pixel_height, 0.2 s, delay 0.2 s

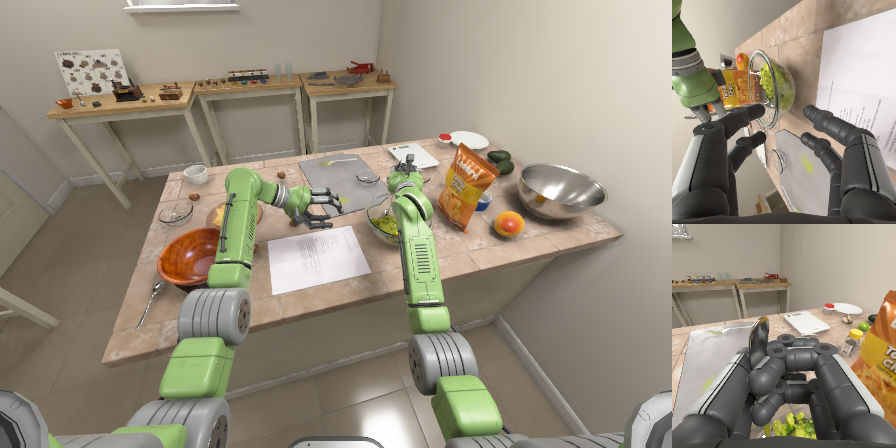R 203 435 674, 12 20 97, 99 -5 -11, 0, tips 20 24 116, 18 -12 81, -18 -17 85, -18 14 116. L -10 498 542, 83 53 18, -52 85 -11, 42, tips 19 29 147, 18 -29 147, -18 -29 147, -18 29 147. Base. Head 0 45. Camera 647, 0 71 71, 100 0 0

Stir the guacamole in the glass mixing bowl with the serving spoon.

R414171226493486491500t500508490i500495499m500498505r500510486 L332213149500500500499t500499500i500500500m500500500r500500500 B500500500
